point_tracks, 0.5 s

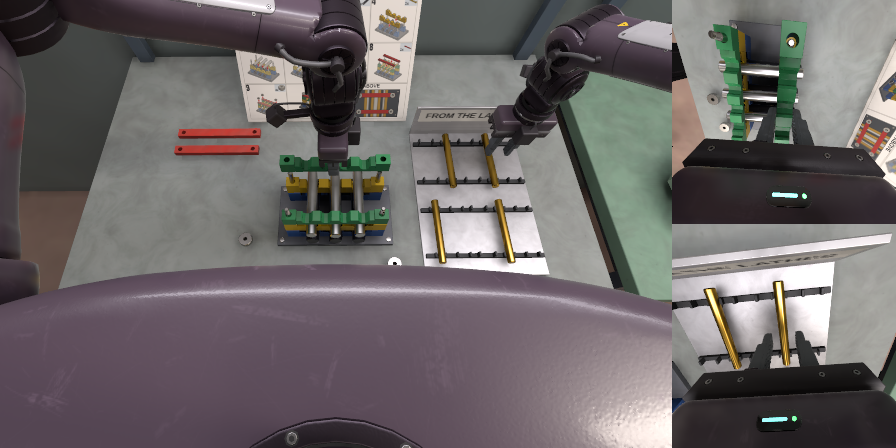R 380 -174 727, 0 37 93, 100 0 0, 32. L -5 -118 608, 1 37 93, -1 -93 37, 22. Base. Head 0 68. Camera 670, 0 -37 -93
0: (527.3, 112.4, 0.616)
1: (486.7, 148.5, 0.727)
2: (509.2, 148.5, 0.727)
10: (331.7, 120.5, 0.496)
11: (332.6, 153.1, 0.615)
12: (332.7, 171.4, 0.600)
base: (0.000, 0.000, 0.000)
head: (-0.001, 1.185)

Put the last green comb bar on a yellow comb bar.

0: (527.4, 112.5, 0.616)
1: (486.8, 148.6, 0.727)
2: (509.2, 148.6, 0.727)
10: (332.1, 124.2, 0.506)
11: (332.7, 160.4, 0.621)
12: (332.8, 169.1, 0.613)
